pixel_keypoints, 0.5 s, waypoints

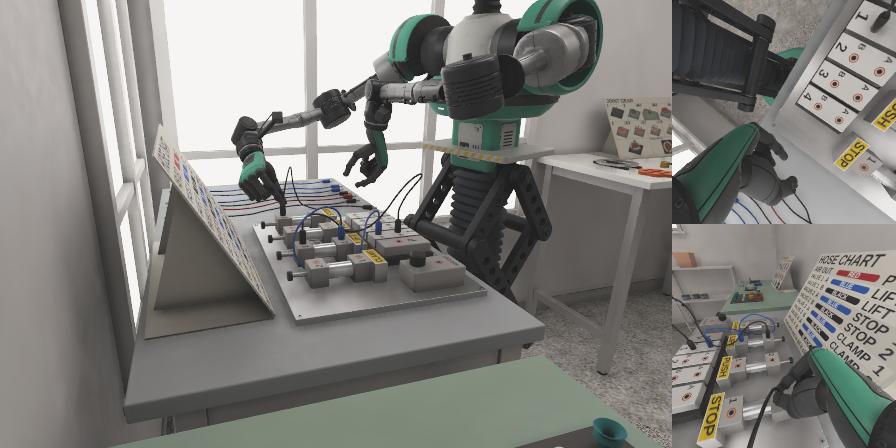R -129 -55 1059, 58 81 8, -21 25 -95, 0, tips 16 38 125, 16 52 126, 6 44 71, -10 41 62, -21 40 56. L 45 -117 1153, -70 63 33, -71 -63 -32, 15, tips 15 -26 124, 15 -67 125, 7 -43 74, -10 -40 66, -21 -39 59. Base. Camera 365, 0 -95 -31

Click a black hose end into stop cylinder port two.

R411393497443454506439460491t500488500i499516500m500500504r500499503l500499503 L550381500510422499521438501t500501501i500500500m500500500r500500500l500500500 B500500500
